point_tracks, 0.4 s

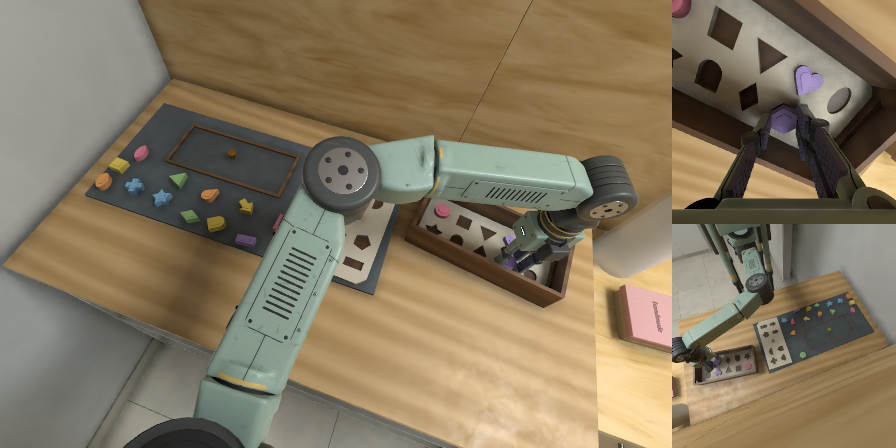R 352 70 691, -5 48 87, 100 0 6, 31. Base. Camera 660, 5 -49 -87
0: (546.0, 230.3, 0.587)
1: (498.5, 258.3, 0.690)
2: (523.3, 258.2, 0.693)
base: (0.000, 0.000, 0.000)

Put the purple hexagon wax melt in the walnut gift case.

0: (543.4, 232.5, 0.593)
1: (504.2, 259.8, 0.698)
2: (514.0, 259.7, 0.699)
